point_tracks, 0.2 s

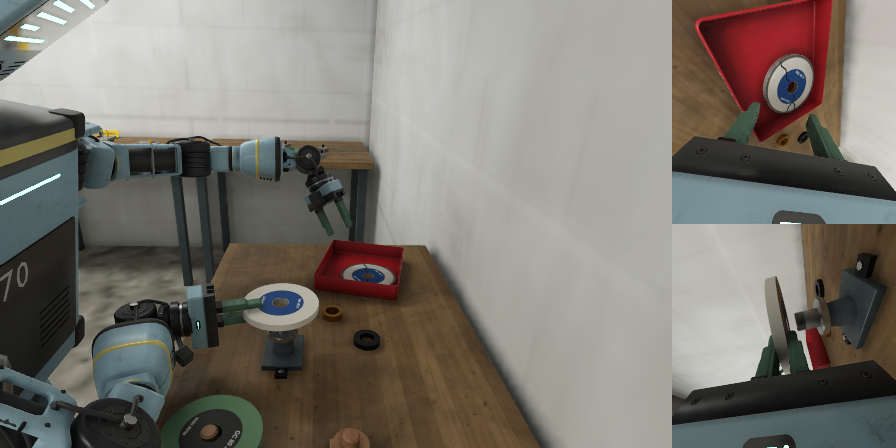R -155 164 804, 95 -9 30, -3 93 37, 13. L 8 9 1163, 42 91 -3, 66 -33 -68, 66. Camera 572, 3 -93 -37
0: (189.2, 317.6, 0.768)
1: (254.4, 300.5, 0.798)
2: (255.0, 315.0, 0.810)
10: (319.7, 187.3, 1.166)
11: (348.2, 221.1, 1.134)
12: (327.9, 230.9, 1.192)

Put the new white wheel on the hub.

0: (190.6, 321.2, 0.769)
1: (255.6, 306.4, 0.802)
2: (256.1, 315.2, 0.809)
10: (319.6, 187.3, 1.166)
11: (348.1, 221.1, 1.134)
12: (327.8, 230.9, 1.192)
